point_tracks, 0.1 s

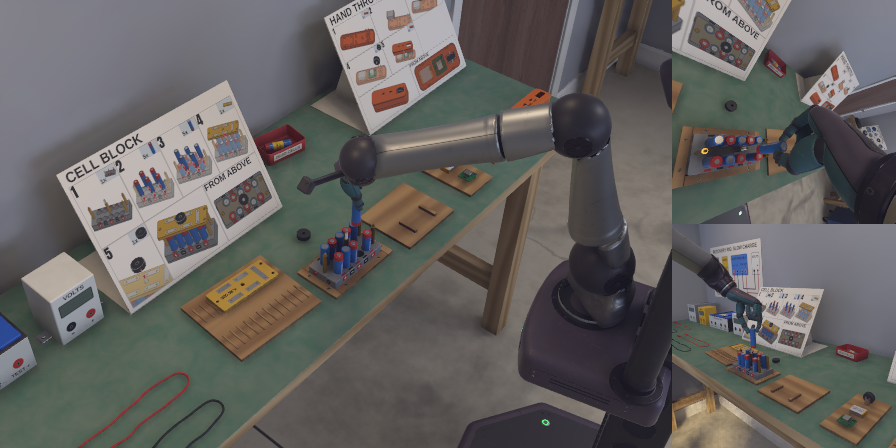R 39 -46 1641, 21 64 73, -29 -67 68, 5, tips 15 34 124, 16 63 125, 7 45 64, -10 42 57, -22 41 52. Base. Camera 1235, 2 -74 -68
0: (342.6, 155.8, 1.553)
1: (357.3, 203.6, 1.633)
2: (353.4, 195.2, 1.650)
3: (0.015, 0.034, 0.124)
4: (0.016, 0.063, 0.125)
5: (0.007, 0.045, 0.064)
6: (-0.010, 0.042, 0.057)
7: (-0.022, 0.041, 0.052)
base: (0.000, 0.000, 0.000)

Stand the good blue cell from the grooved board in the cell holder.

0: (347.6, 165.4, 1.559)
1: (362.0, 211.9, 1.640)
2: (358.8, 205.1, 1.653)
3: (0.016, 0.040, 0.122)
4: (0.017, 0.056, 0.123)
5: (0.006, 0.045, 0.064)
7: (-0.021, 0.042, 0.052)
